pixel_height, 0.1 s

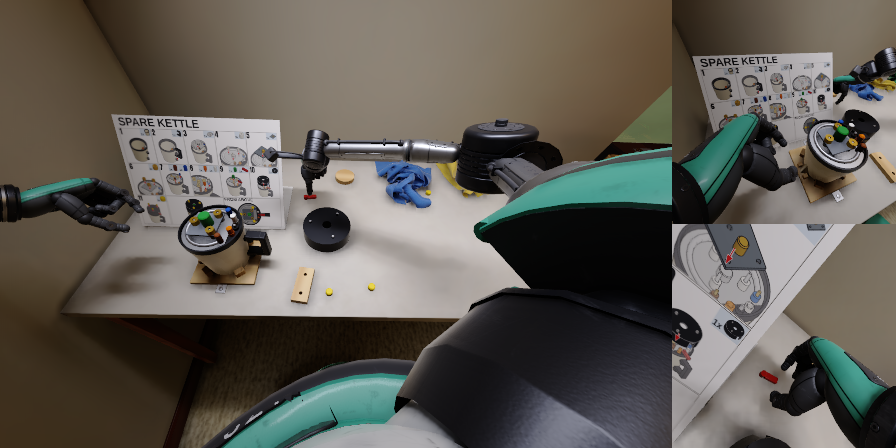R -67 492 552, -4 100 -1, -10 1 99, 22, tips 15 21 124, 15 72 125, 6 44 74, -10 40 66, -21 39 59. L -409 375 312, 64 77 -3, -5 1 -100, 20, tips 15 -22 125, 15 -71 125, 6 -43 74, -10 -40 66, -21 -39 60. Base. Head -32 48. Camera 566, 2 78 63, 100 -3 0

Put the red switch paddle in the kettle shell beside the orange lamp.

R309185059501500500501t500500500i500500500m500500500l500500500 L128216191500500500499i500500500m500500500r500500499l499500500 B500500500
